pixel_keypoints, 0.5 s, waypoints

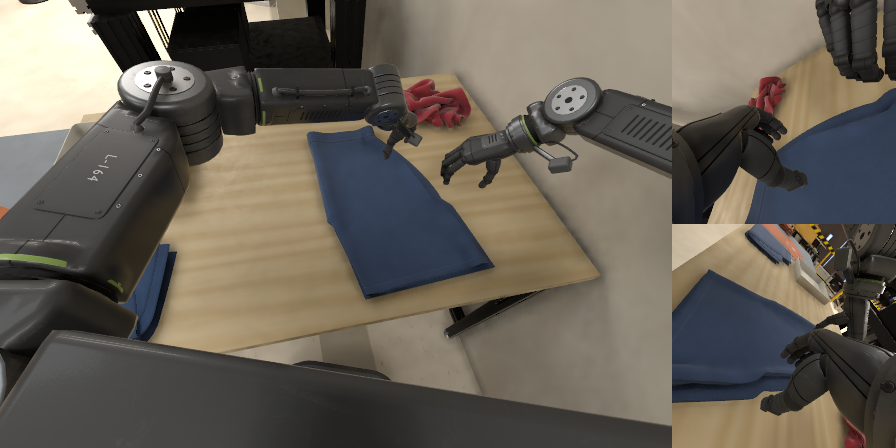R 265 -88 577, 0 53 85, -98 -17 10, 58, tips 13 3 105, 18 74 105, 3 74 106, -11 75 102, -23 75 91. L 136 -176 632, -6 46 88, -66 64 -38, 58, tips 13 -4 105, 17 -75 105, 3 -74 106, -10 -75 102, -23 -74 92. Base. Head 8 58. Camera 550, 0 -53 -85

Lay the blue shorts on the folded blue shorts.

R628367561623450530591416571t500500500i500500500m500500500r500500500l500500500 L534357479525441471531406482t500500500i500500500m500500500r500500500l500499500 B500500500 E501500
